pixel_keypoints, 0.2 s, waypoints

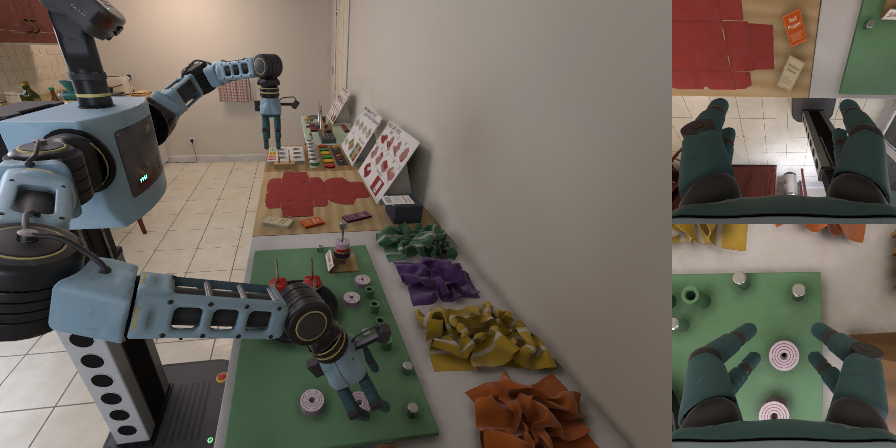R 57 287 560, 47 74 49, 13 49 -86, 56, tips 19 -36 131, 19 36 131, -19 37 131, -19 -36 131. L -209 -280 1070, -2 88 48, 14 48 -87, 112, tips 19 66 131, 19 -66 131, -19 -66 131, -19 66 131. Base. Camera 1444, 2 -88 -48

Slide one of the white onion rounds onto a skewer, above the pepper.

R499690503527715506537781498t500500500i500500500m500500500r500500500 L434316501436381500437366500 B500500500
